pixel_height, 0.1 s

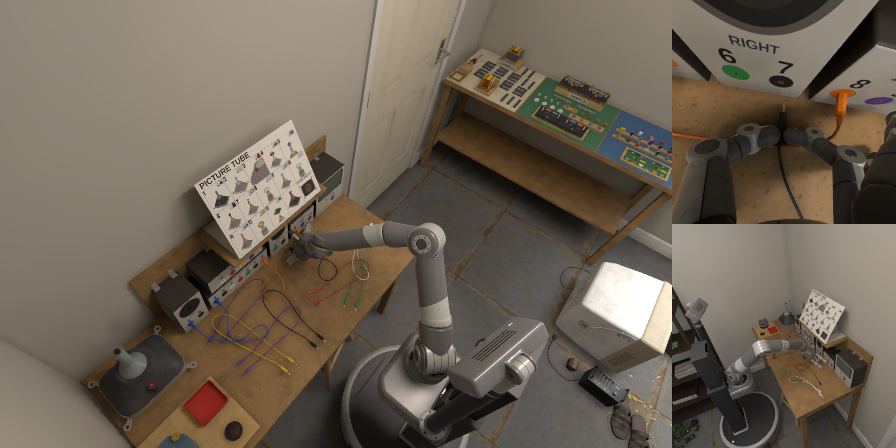R -77 1450 910, -41 82 40, 56 -12 82, 3, tips 0 -17 159, 30 126 155, 0 10 160, -30 126 156. Camera 1460, 6 81 59, 100 -7 0

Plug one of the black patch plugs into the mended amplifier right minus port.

R294249005500500500497t500525482i500500500m500465471r500500500
